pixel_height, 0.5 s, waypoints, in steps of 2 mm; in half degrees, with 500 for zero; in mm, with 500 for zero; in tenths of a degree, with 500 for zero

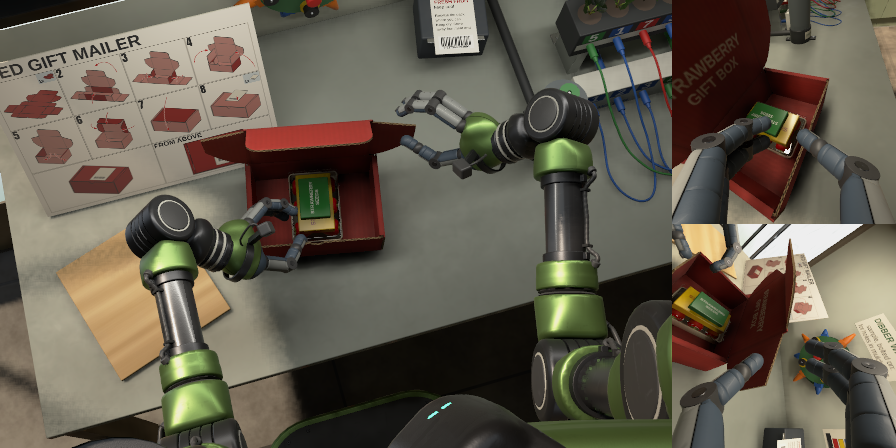R 108 1143 510, -87 30 38, -9 -87 49, 45, tips 0 -32 146, 12 31 146, -12 31 147. L -72 1246 382, 63 60 49, 45 23 -86, 28, tips 0 23 145, 12 -22 146, -12 -22 147. Base. Camera 2168, 0 95 30, 100 0 0

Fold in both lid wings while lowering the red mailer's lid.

R422124500438531523497t500501500i500498500m500498500 L208187475500476483509t500505500i500495500m500495500 B500500500
